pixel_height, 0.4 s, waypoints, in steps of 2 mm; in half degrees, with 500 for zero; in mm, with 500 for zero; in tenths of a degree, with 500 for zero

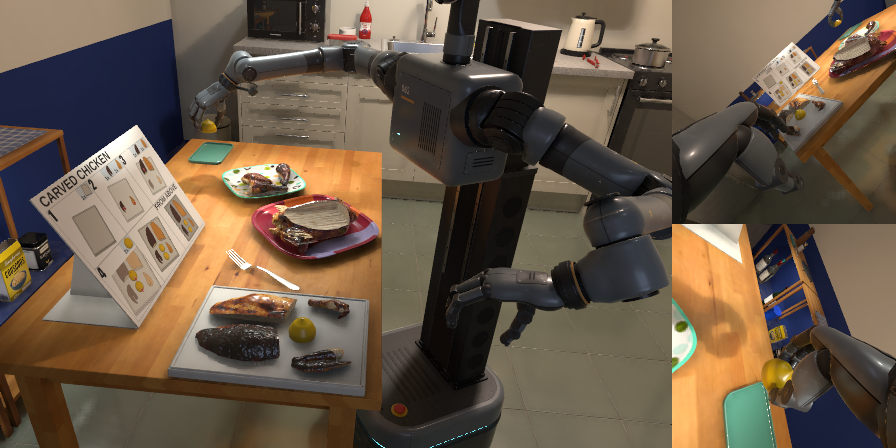R -386 513 1573, -21 95 24, -79 -2 -61, 41, tips 16 18 124, 26 77 125, 6 73 124, -15 69 121. L 247 490 604, -28 95 11, 89 30 -34, 68, tips 17 -4 124, 27 -89 125, 6 -89 124, -16 -89 121. Base. Camera 1411, 2 48 88, 100 -5 0

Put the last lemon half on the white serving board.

R208134449500486500485t502512498i499490499m500500500r500500500 L481322460500500500501t500500499i500500500m500500500r500500500 B500500500
